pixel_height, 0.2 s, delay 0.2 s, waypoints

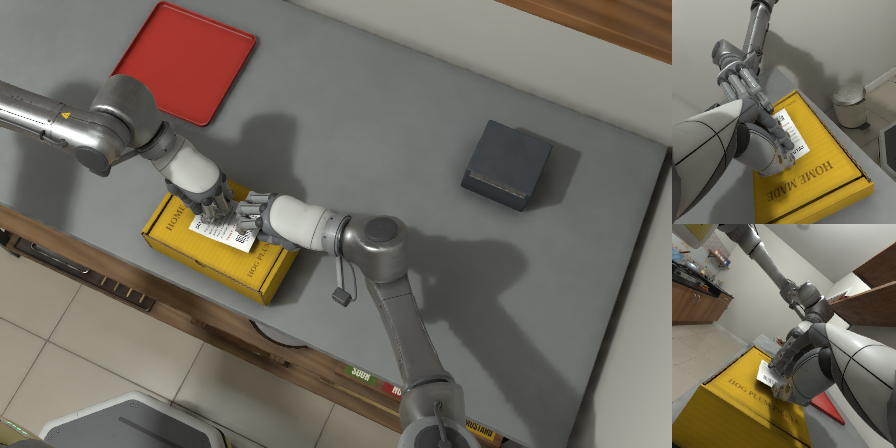R -139 1141 438, -56 80 22, -74 -60 30, 20, tips 16 32 134, 25 69 135, 6 69 136, -12 69 131. L -231 1163 482, 0 100 -9, -89 4 46, 4, tips 17 -40 134, 25 -61 135, 6 -60 134, -11 -61 132. Base. Camera 1253, -1 93 37, 100 1 0

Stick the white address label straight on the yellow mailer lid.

R255230111500501500501t500499500i500500500m500501500r500500500 L201213080499499502501t501496499i500500500m501490505 B500500500
